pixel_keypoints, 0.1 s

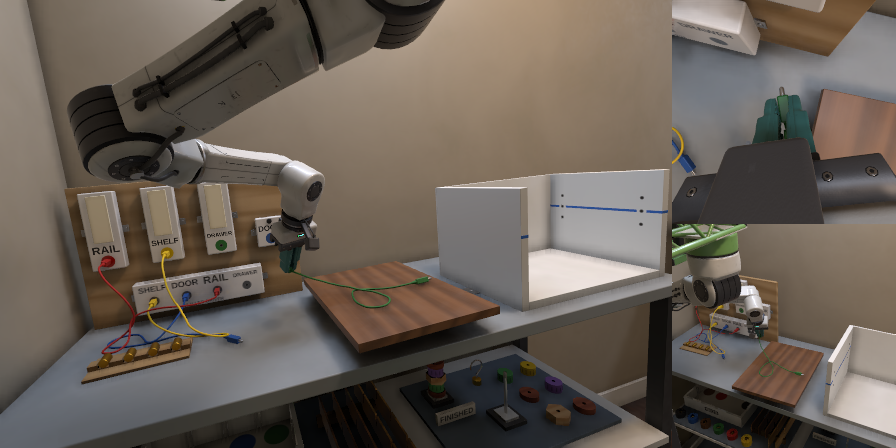R -117 99 793, -21 82 54, 76 -21 62, 11. Base. Camera 305, -10 -98 -14

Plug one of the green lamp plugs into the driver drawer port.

R430511450425571473433567460 B500500500
